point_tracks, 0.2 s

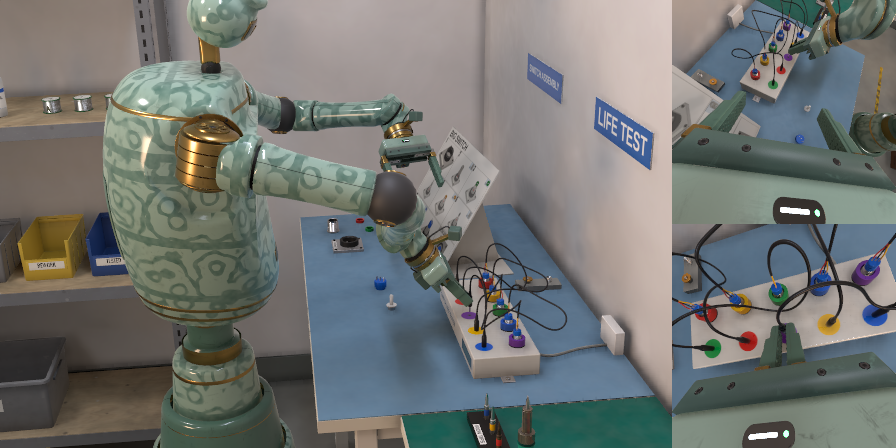R 268 153 1851, 68 67 30, 6 35 -93, 8. L 188 -92 2054, 27 84 -46, -95 15 -29, 100. Base. Camera 898, -4 -93 -35
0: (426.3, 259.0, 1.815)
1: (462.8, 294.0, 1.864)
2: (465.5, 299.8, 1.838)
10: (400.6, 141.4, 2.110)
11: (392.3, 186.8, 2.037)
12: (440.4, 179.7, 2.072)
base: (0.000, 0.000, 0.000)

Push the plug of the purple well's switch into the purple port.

0: (426.3, 258.9, 1.814)
1: (463.2, 294.8, 1.859)
2: (465.2, 298.9, 1.840)
10: (400.5, 141.4, 2.110)
11: (392.2, 186.8, 2.037)
12: (440.3, 179.7, 2.072)
